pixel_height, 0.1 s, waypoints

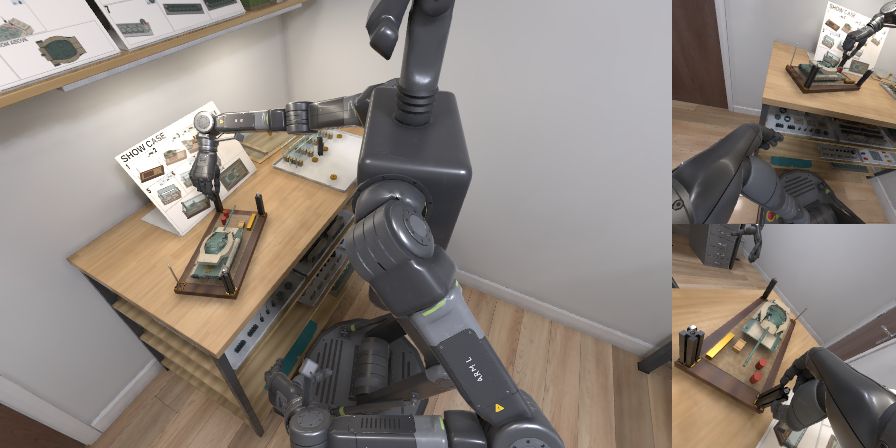R -396 704 860, 0 100 -3, -13 -3 -99, 13, tips 15 27 124, 15 67 126, 7 42 72, -10 40 66, -22 39 59. L -70 750 306, 32 66 68, 95 -21 -24, 96, tips 15 12 123, 21 -106 124, 4 -106 125, -13 -107 122, -28 -104 102. Base. Camera 804, 0 70 71, 100 -1 0

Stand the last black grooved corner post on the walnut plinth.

R213187123500499501503t501498500i500501500m500501501r500500500l500500500 L301368054500500500500 B500500500
